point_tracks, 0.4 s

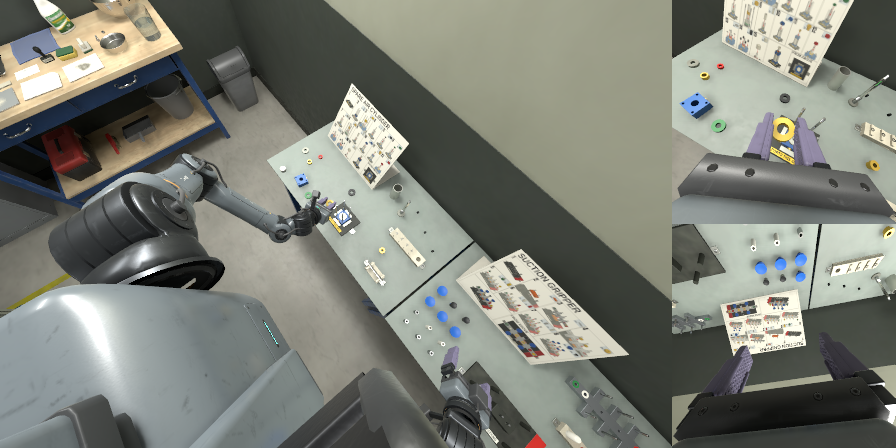R 342 378 580, 57 -18 81, -60 -76 25, 94. L -28 -88 938, 43 -42 80, 84 52 -18, 30. Base. Head 53 71. Camera 1065, 0 -32 -95
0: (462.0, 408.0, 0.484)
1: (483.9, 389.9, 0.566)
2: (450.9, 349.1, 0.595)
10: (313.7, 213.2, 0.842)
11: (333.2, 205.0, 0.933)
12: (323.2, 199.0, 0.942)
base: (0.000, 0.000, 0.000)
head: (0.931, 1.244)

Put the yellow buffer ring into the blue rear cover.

0: (462.1, 408.1, 0.484)
1: (483.9, 390.0, 0.566)
2: (451.0, 349.3, 0.595)
10: (331.8, 215.2, 0.833)
11: (343.3, 202.4, 0.930)
12: (333.7, 199.9, 0.934)
